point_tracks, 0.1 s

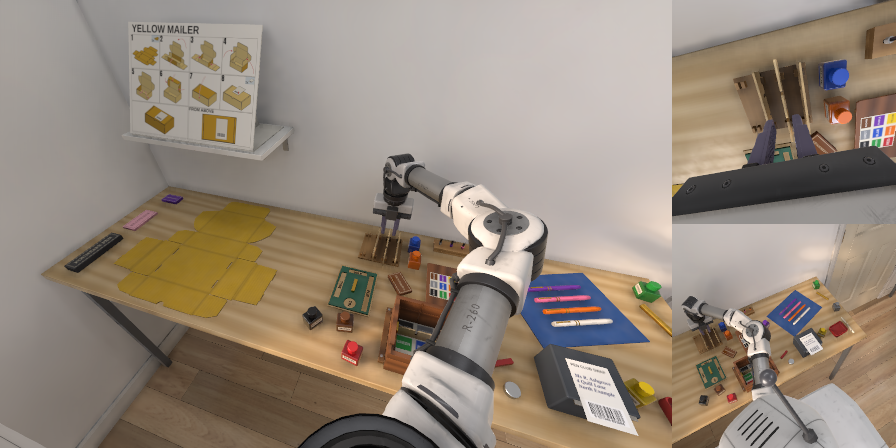R 169 20 823, 0 76 65, 96 18 -21, 24. Base. Camera 655, 0 -76 -65
0: (393.4, 198.6, 0.745)
1: (381.0, 228.0, 0.828)
2: (394.9, 230.5, 0.819)
base: (0.000, 0.000, 0.000)

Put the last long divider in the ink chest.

0: (392.3, 202.8, 0.758)
1: (380.3, 231.4, 0.841)
2: (393.9, 234.0, 0.831)
